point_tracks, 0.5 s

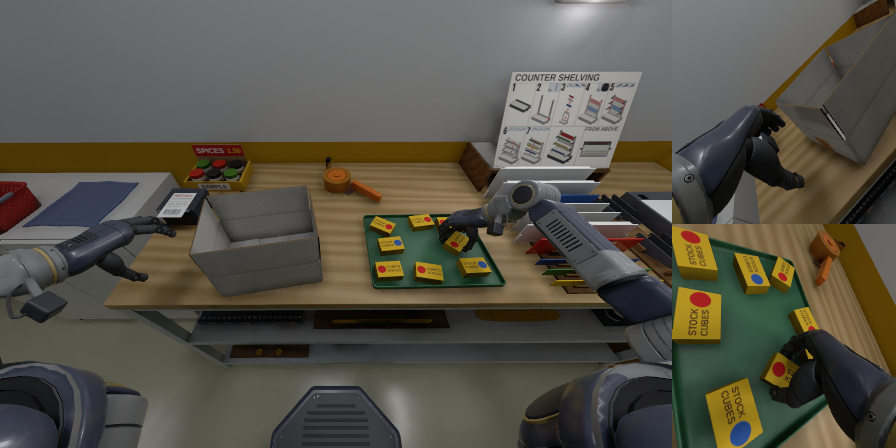R 361 59 679, 12 75 65, -69 -41 60, 44, tips 15 18 124, 24 77 126, 7 76 125, -10 40 60, -21 40 55. L -380 63 471, 13 36 92, -32 90 -31, 84, tips 15 3 125, 21 -96 125, 4 -96 126, -13 -97 122, -28 -97 106. Base. Head 0 47. Camera 567, 0 -67 -74
0: (464.4, 211.4, 0.601)
1: (465.1, 247.5, 0.660)
2: (443.8, 237.8, 0.698)
3: (0.015, 0.018, 0.124)
4: (0.024, 0.077, 0.126)
5: (0.007, 0.076, 0.125)
6: (-0.010, 0.040, 0.060)
7: (-0.021, 0.040, 0.055)
10: (88.6, 234.8, 0.360)
11: (139.4, 276.8, 0.455)
12: (167.5, 230.6, 0.487)
13: (0.015, 0.003, 0.125)
14: (0.021, -0.096, 0.125)
15: (0.004, -0.096, 0.126)
16: (-0.013, -0.097, 0.122)
17: (-0.028, -0.097, 0.106)
base: (0.000, 0.000, 0.000)
head: (0.001, 0.828)

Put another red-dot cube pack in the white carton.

0: (465.3, 208.3, 0.592)
1: (463.3, 243.9, 0.656)
2: (446.8, 236.6, 0.685)
3: (0.015, 0.029, 0.123)
4: (0.023, 0.071, 0.125)
5: (0.006, 0.071, 0.124)
6: (-0.010, 0.041, 0.057)
7: (-0.021, 0.041, 0.052)
10: (88.4, 234.9, 0.360)
11: (139.4, 276.8, 0.455)
12: (167.4, 230.6, 0.486)
13: (0.015, 0.002, 0.124)
14: (0.021, -0.095, 0.125)
15: (0.004, -0.096, 0.125)
16: (-0.012, -0.096, 0.122)
17: (-0.027, -0.097, 0.107)
